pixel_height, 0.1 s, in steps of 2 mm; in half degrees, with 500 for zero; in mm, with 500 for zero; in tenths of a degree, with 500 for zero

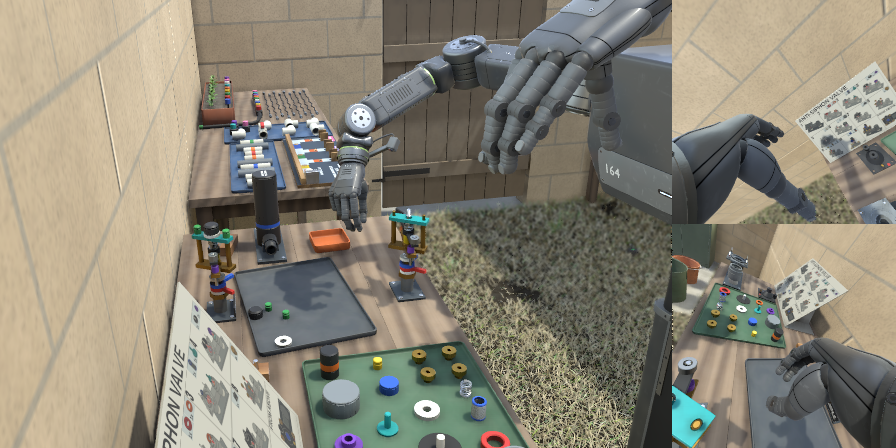R 33 492 1119, 16 99 -6, -40 1 -92, 27, tips 13 19 104, 20 60 105, 5 59 105, -8 34 55, -18 33 50. L 154 132 430, 0 100 0, 96 0 29, 81, tips 13 10 103, 18 -89 104, 3 -90 105, -11 -90 102, -24 -88 86. Base. Camera 1522, -1 40 91, 100 3 0

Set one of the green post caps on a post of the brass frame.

R329245493503504507500t500499500i500500500m500499500r500500500l501500499 L552145695500500500500 B500500500
